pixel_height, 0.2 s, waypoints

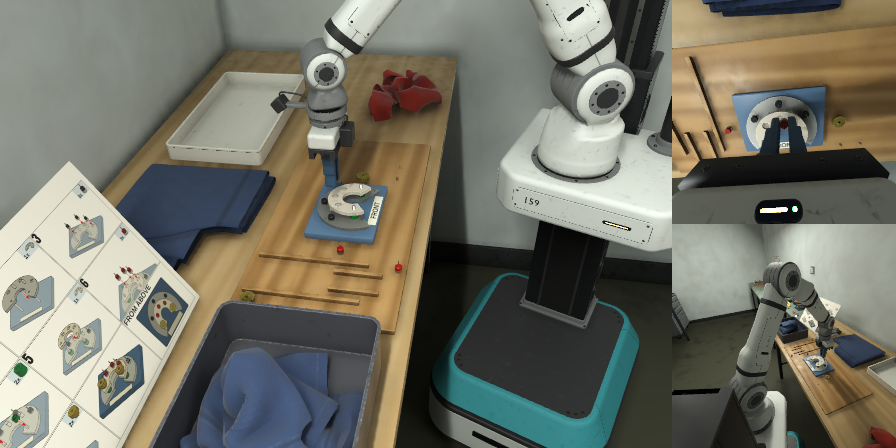R -45 631 946, 0 100 1, 22 -1 97, 11. Base. Camera 721, -4 62 79, 100 6 0

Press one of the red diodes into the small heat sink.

R333183079499500500489 B500500500
